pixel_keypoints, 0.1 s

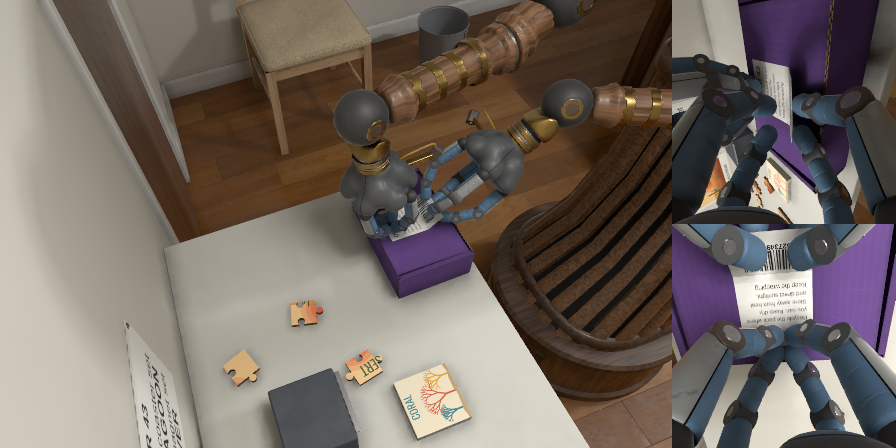R 99 -3 1009, 22 54 81, -45 79 -41, 7, tips 0 -14 179, 14 0 179, -1 13 178, -13 1 178. L 193 -40 1016, -71 58 40, 25 -33 91, 29, tips 0 25 179, 24 0 178, 0 -24 178, -26 0 180. Base. Camera 902, -6 -60 -80

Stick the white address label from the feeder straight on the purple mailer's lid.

R541442506555488507547510504t500500500i500499500m499509505r490504505 L650410500600462503597474498t500501500i501500500m500499501r501500499 B500500500
